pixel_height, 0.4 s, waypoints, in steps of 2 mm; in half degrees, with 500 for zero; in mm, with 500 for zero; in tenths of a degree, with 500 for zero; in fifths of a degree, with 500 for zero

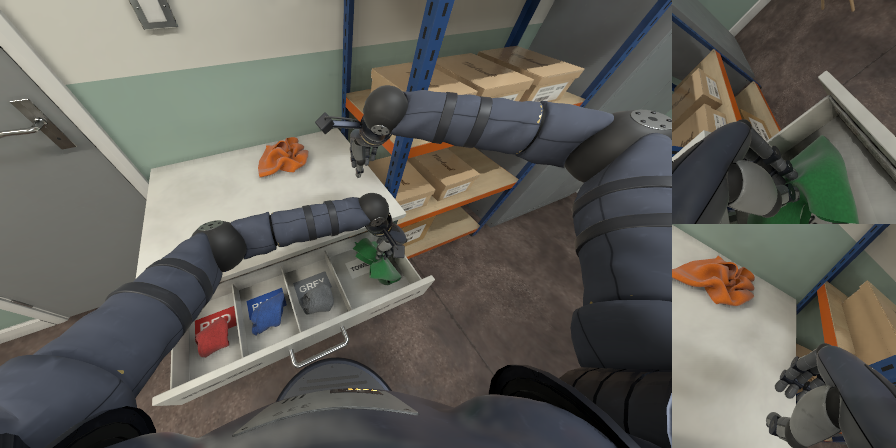R 57 373 480, 0 100 0, -10 0 100, 24, tips 15 27 124, 21 66 125, 4 67 125, -13 67 121, -28 68 110. L 141 576 334, -19 98 -7, -90 -21 -37, 3, tips 14 -31 126, 21 -49 125, 2 -49 126, -13 -47 121, -27 -49 109. Base. Head -5 52. Camera 1355, 0 79 62, 100 0 0

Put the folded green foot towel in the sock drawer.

R357167491500500500499t500500500i500500500m500500500r500500500l500499500 L367266374508499478497t506457480i497521490m503511494r500499500l500500500 B500500500 E500500
